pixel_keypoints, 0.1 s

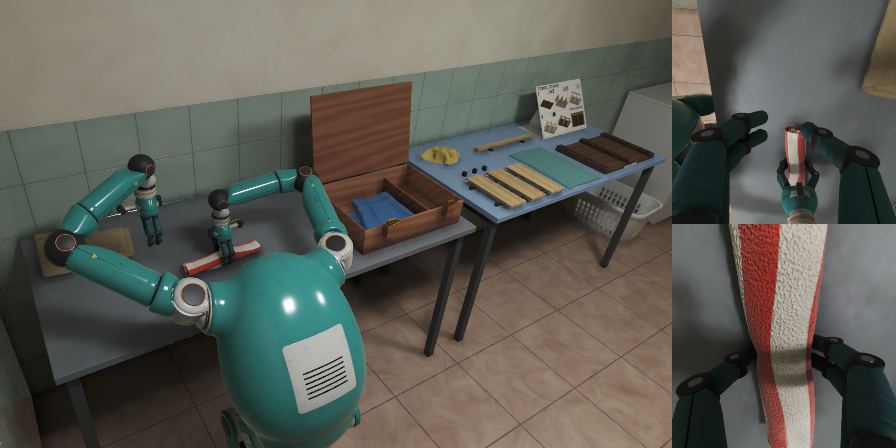R -401 114 1813, -8 82 56, 61 49 -62, 55, tips 0 -40 146, 12 32 147, -12 32 147. L -558 38 1549, -9 84 54, -55 -49 67, 36, tips 0 27 145, 12 -26 147, -12 -26 146. Base. Camera 1153, 8 -83 -55

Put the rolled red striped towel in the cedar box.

R385505500382540496390552504t500512500i500488500m500488500 L311466500313511498318523502t500500500i500500500m500500500 B500500500
